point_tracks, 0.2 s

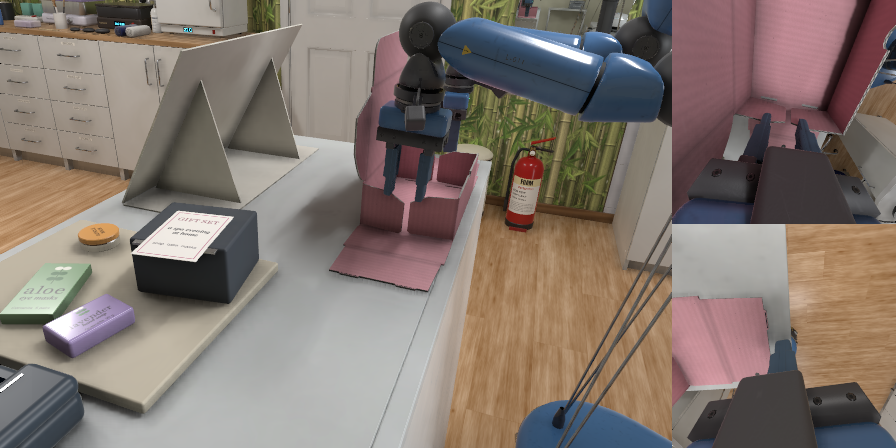R 251 -170 1168, -3 90 44, 24 -42 87, 0. L 104 -54 802, -7 89 45, 93 22 -28, 37. Base. Camera 381, 3 -90 -44
0: (456.4, 90.3, 1.115)
1: (449.2, 146.7, 1.159)
2: (449.7, 144.0, 1.177)
10: (415.6, 108.7, 0.747)
11: (422.7, 191.2, 0.794)
12: (386.1, 183.5, 0.810)
base: (0.000, 0.000, 0.000)

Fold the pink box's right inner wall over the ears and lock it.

0: (454.5, 91.2, 1.115)
1: (447.5, 147.6, 1.160)
2: (448.0, 144.8, 1.177)
10: (412.7, 119.2, 0.754)
11: (422.2, 200.3, 0.800)
12: (384.6, 192.9, 0.817)
